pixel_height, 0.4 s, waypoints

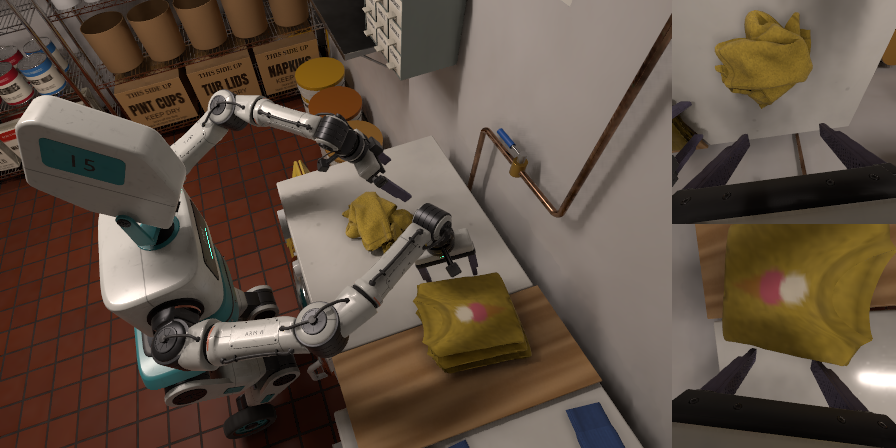R 185 914 462, 27 96 2, -96 27 -9, 100. L 65 798 695, 55 82 17, -30 0 95, 128. Base. Camera 947, -9 82 57, 99 11 0

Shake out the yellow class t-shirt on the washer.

R455281034500497500500 L394177150 B500500500
